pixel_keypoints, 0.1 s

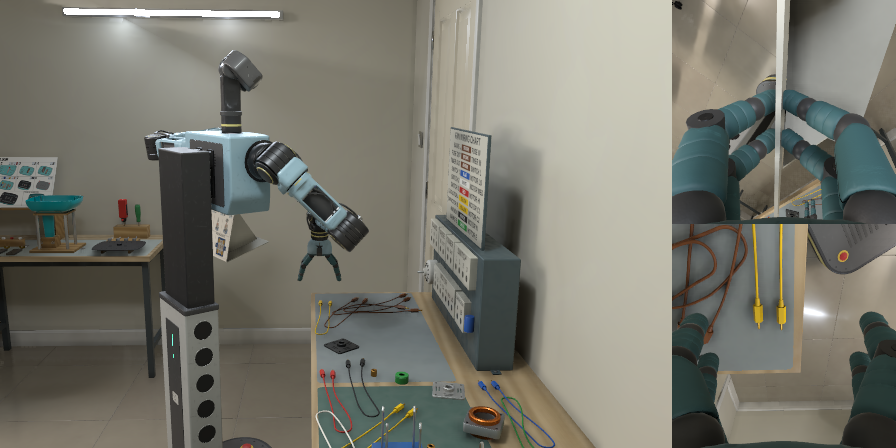R -56 176 2047, -1 96 28, -100 -1 -3, 112, tips 19 -66 131, 19 66 131, -19 66 131, -19 -66 131. L -465 -150 2393, -21 98 5, 78 14 60, 0, tips 18 4 129, 19 -9 129, -19 -10 130, -19 2 129. Base. Camera 713, 1 -98 -21

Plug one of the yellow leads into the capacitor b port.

R483533502499583502466583502t500512500i500488500m500488500r500512500 L390399500386443500382442500t500483490i500535472m500538468r500467474 B500500500
